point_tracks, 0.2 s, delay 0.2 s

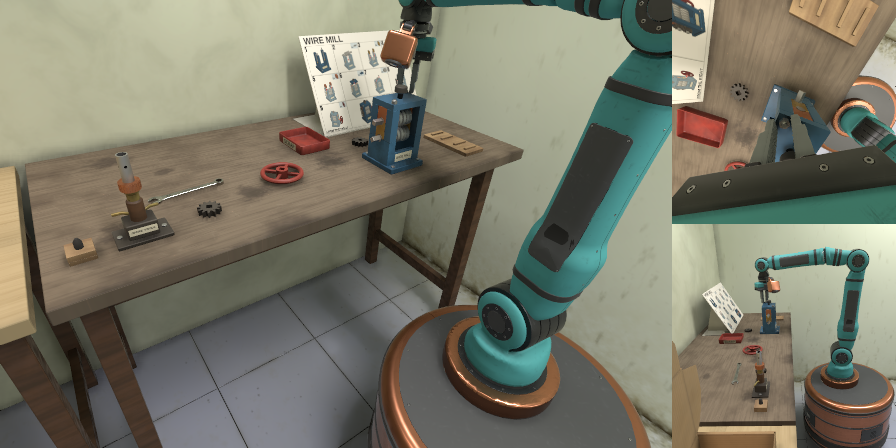R 182 -356 1030, -4 83 56, 94 22 -26, 21. Base. Camera 1257, 4 -83 -55
0: (411.9, 35.9, 0.963)
1: (397.3, 85.2, 1.035)
2: (412.7, 87.3, 1.025)
base: (0.000, 0.000, 0.000)

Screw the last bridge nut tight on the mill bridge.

0: (411.9, 36.0, 0.964)
1: (401.3, 85.8, 1.033)
2: (408.8, 86.9, 1.028)
